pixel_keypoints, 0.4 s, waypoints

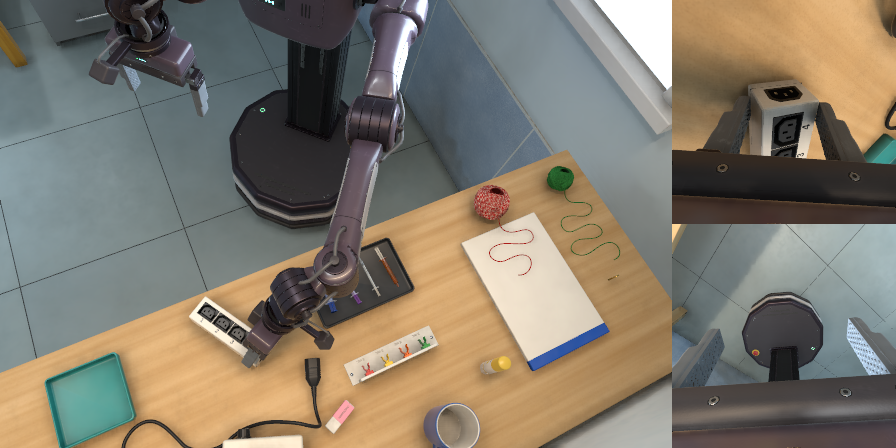R -271 -208 783, -9 38 92, -93 -36 5, 110. L -147 237 929, -39 60 69, -46 52 -72, 58. Camera 995, 9 -38 -92

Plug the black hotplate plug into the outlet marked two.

R312225500 L450644503412698506439667501
